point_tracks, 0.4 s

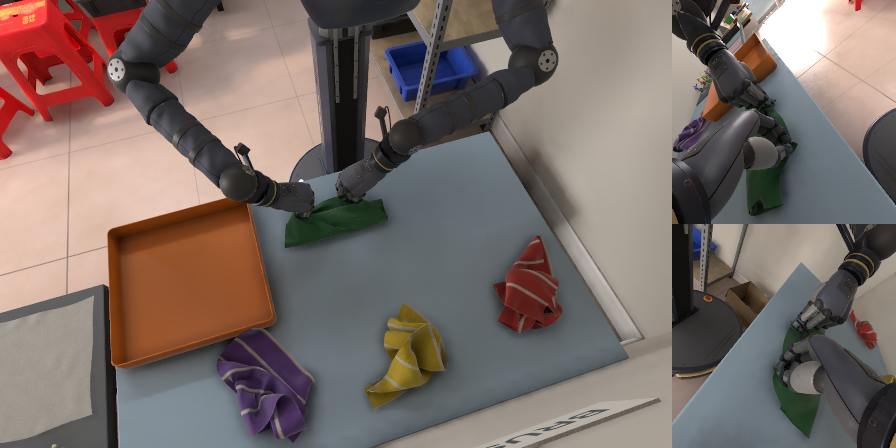R -89 -34 955, 3 45 89, 96 -27 10, 0, tips 17 53 122, 23 62 124, 5 41 122, -10 43 56, -22 41 51. L 46 -76 971, 2 45 89, 96 -27 11, 0, tips 19 -51 122, 23 -67 124, 6 -55 124, -10 -43 56, -22 -42 50. Base. Camera 847, -3 -45 -89
0: (292.4, 182.6, 0.848)
1: (294.9, 210.3, 0.954)
2: (302.7, 208.1, 0.956)
3: (0.017, 0.053, 0.122)
4: (0.023, 0.062, 0.124)
5: (0.005, 0.041, 0.122)
6: (-0.010, 0.043, 0.056)
7: (-0.022, 0.041, 0.051)
10: (354.4, 164.2, 0.864)
11: (357.2, 191.4, 0.973)
12: (349.6, 193.5, 0.970)
13: (0.019, -0.051, 0.122)
14: (0.023, -0.067, 0.124)
15: (0.006, -0.055, 0.124)
16: (-0.010, -0.043, 0.056)
17: (-0.022, -0.042, 0.050)
base: (0.000, 0.000, 0.000)

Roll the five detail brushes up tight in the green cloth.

0: (290.5, 182.5, 0.831)
1: (292.7, 209.4, 0.939)
2: (300.7, 207.3, 0.941)
3: (0.016, 0.058, 0.119)
4: (0.022, 0.059, 0.123)
5: (0.006, 0.040, 0.121)
7: (-0.021, 0.041, 0.051)
10: (357.1, 163.3, 0.850)
11: (360.0, 189.7, 0.959)
12: (352.2, 191.8, 0.957)
13: (0.017, -0.060, 0.118)
14: (0.023, -0.066, 0.124)
15: (0.005, -0.050, 0.122)
16: (-0.011, -0.043, 0.055)
17: (-0.021, -0.041, 0.051)
